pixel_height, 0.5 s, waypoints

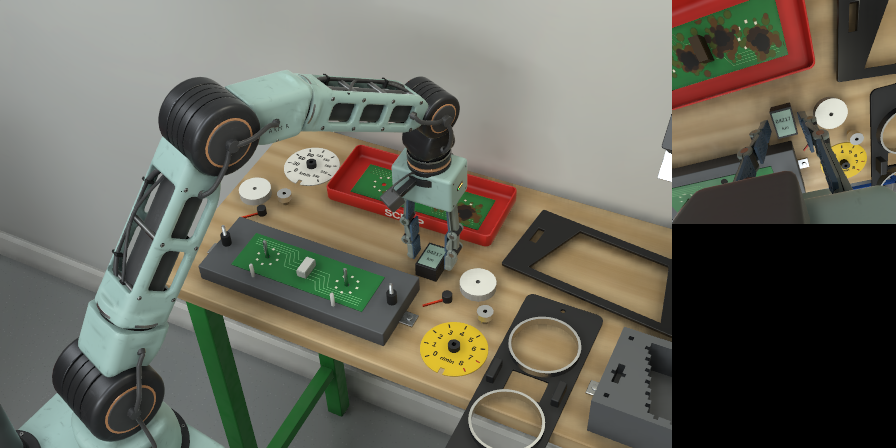R 44 1152 1089, 0 100 -1, 87 0 -49, 50. Base. Camera 1163, -6 70 71, 100 9 0

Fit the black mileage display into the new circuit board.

R431251005500500500477 B500500500
